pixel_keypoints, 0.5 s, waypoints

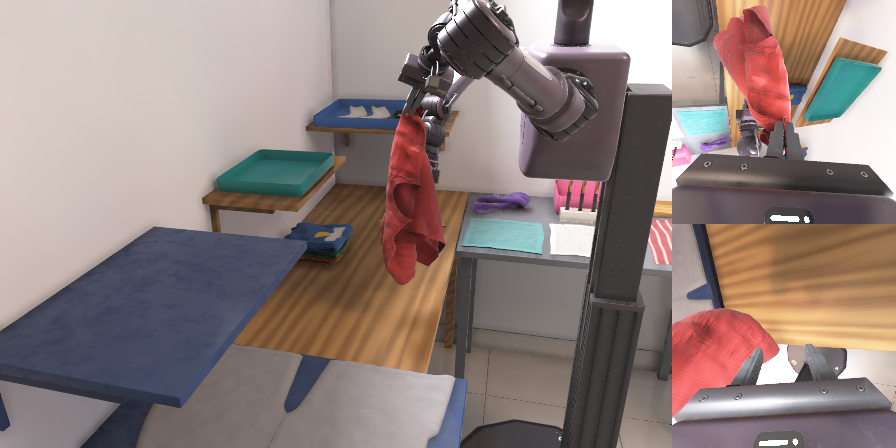R 227 -44 1594, -17 98 1, 28 4 96, 60. L 171 -268 1321, -27 57 77, -93 -36 -5, 3. Base. Camera 1624, -3 -92 -39

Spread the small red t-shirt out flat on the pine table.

R587410506577471504583474503 L593265500569324500576328500 B500500500
